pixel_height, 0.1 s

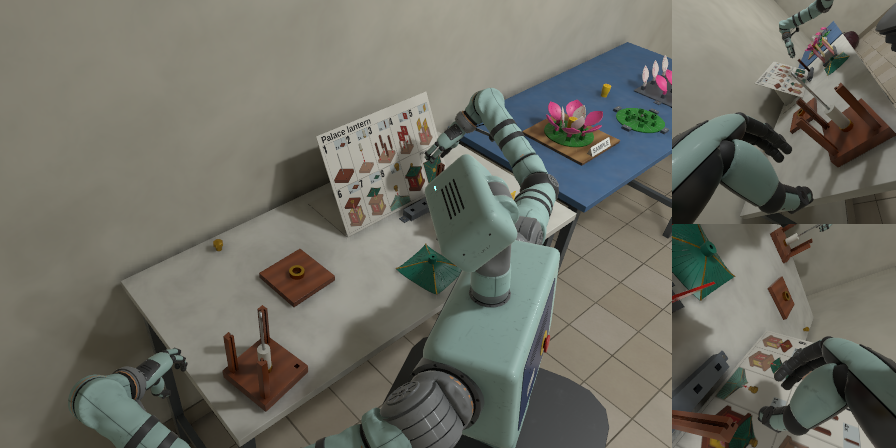R 305 977 1418, -22 93 30, -82 -1 -57, 30, tips 12 18 104, 18 60 105, 4 60 105. L -292 988 677, 14 94 31, -38 34 -86, 40, tips 13 -13 104, 18 -65 105, 4 -66 105. Base. Camera 1167, 1 66 75, 100 -2 0

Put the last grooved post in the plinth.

R442157168504493501500t500500500 L173378179500500500499t500500500i500500499m500500500 B500500500
